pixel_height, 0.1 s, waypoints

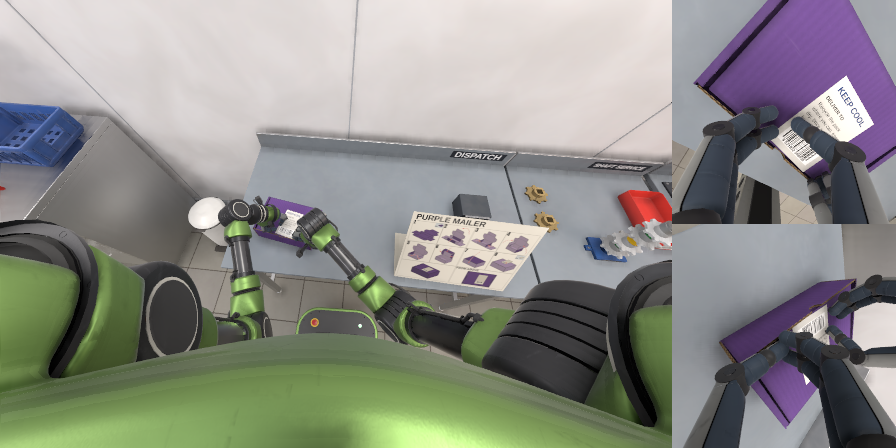R -143 811 342, -55 77 33, -66 -64 39, 0, tips 0 -3 144, 12 3 146, -12 4 146. L -239 808 395, 1 99 17, 90 -8 44, 13, tips 0 16 146, 12 -15 146, -12 -12 145. Base. Camera 902, 0 90 44, 100 0 0

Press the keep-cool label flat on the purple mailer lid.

R298237090500500500501t500502499i500495498m500495498 L278216092501499500499t500501500i500500500m500501501 B500500500
